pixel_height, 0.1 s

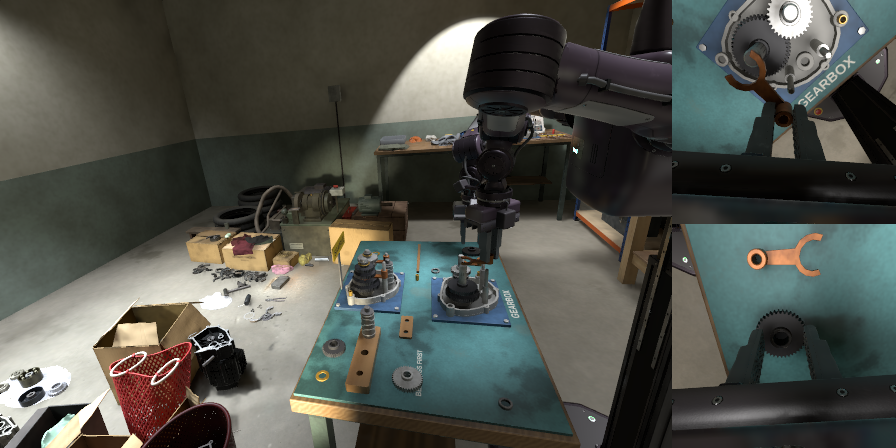R 381 455 957, 0 100 -1, -97 0 25, 36. L 310 361 673, -1 100 -1, 91 1 41, 16. Base. Camera 508, -4 35 94, 99 10 0

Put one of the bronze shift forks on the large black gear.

R471238047501500500500 L487253142501489499492 B500500500
